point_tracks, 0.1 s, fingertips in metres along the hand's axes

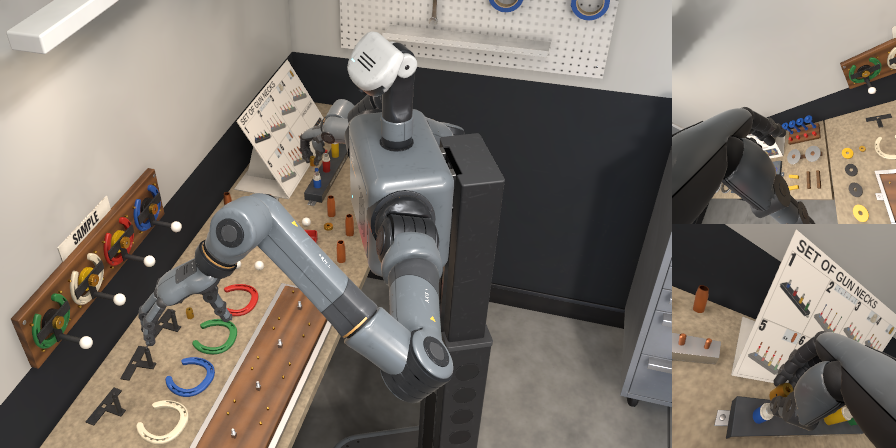R -70 -198 2348, 0 78 63, -72 -43 54, 10, tips 17 34 123, 25 61 124, 6 60 124, -13 42 57. L -239 155 1238, 3 78 63, 99 -11 9, 96, tips 17 13 122, 29 -106 123, 6 -107 125, -18 -107 121. Base. Camera 2318, -3 -78 -63
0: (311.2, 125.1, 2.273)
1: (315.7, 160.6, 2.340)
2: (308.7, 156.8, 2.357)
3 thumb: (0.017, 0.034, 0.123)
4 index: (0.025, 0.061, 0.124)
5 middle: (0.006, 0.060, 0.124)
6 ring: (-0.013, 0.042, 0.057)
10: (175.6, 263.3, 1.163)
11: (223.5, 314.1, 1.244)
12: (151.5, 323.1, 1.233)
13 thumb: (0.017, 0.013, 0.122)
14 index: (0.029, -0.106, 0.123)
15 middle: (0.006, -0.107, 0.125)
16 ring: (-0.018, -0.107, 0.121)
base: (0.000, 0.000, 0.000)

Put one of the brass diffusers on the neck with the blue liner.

0: (314.5, 124.5, 2.291)
1: (317.6, 159.0, 2.361)
2: (313.0, 156.5, 2.372)
3 thumb: (0.018, 0.048, 0.119)
4 index: (0.024, 0.053, 0.121)
5 middle: (0.006, 0.054, 0.122)
10: (175.6, 263.4, 1.163)
11: (223.4, 314.2, 1.244)
12: (151.4, 323.2, 1.233)
